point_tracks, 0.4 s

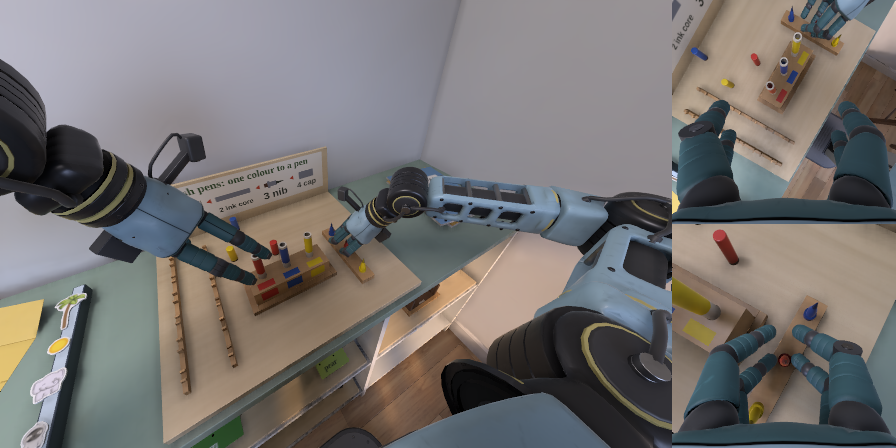R 14 41 566, -50 43 75, 48 -58 66, 16, tips 19 -16 131, 19 16 131, -19 16 131, -19 -16 131. L -161 31 320, 21 40 89, 87 33 -36, 112, tips 18 65 131, 19 -65 131, -19 -65 131, -19 65 131. Base. Camera 470, 0 -75 -67
0: (370.9, 217.6, 0.476)
1: (337.1, 244.2, 0.554)
2: (343.9, 235.0, 0.577)
3: (0.019, -0.016, 0.131)
4: (0.019, 0.016, 0.131)
5: (-0.019, 0.016, 0.131)
6: (-0.019, -0.016, 0.131)
10: (132.9, 204.6, 0.213)
11: (254.2, 264.3, 0.296)
12: (188.2, 229.6, 0.344)
13: (0.018, 0.065, 0.131)
14: (0.019, -0.065, 0.131)
15: (-0.019, -0.065, 0.131)
16: (-0.019, 0.065, 0.131)
base: (0.000, 0.000, 0.000)

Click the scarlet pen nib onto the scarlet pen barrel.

0: (371.1, 217.8, 0.477)
1: (338.7, 242.4, 0.560)
2: (342.7, 237.0, 0.574)
3: (0.019, -0.008, 0.131)
4: (0.019, 0.009, 0.131)
5: (-0.019, 0.008, 0.131)
6: (-0.019, -0.008, 0.131)
10: (132.8, 204.6, 0.213)
11: (254.2, 264.3, 0.296)
12: (188.2, 229.6, 0.344)
